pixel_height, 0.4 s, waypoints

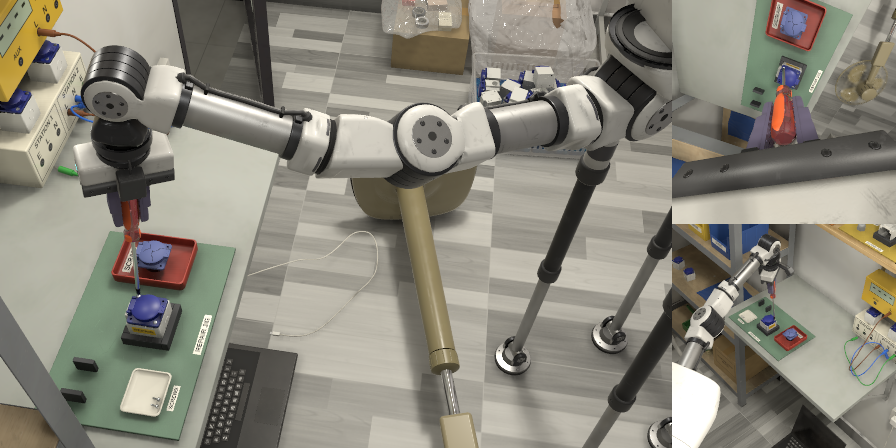R -269 804 640, -13 99 -2, 92 13 37, 22. Base. Camera 1066, 0 79 61, 100 0 0

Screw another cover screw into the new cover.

R130218251500501500478 B500500500
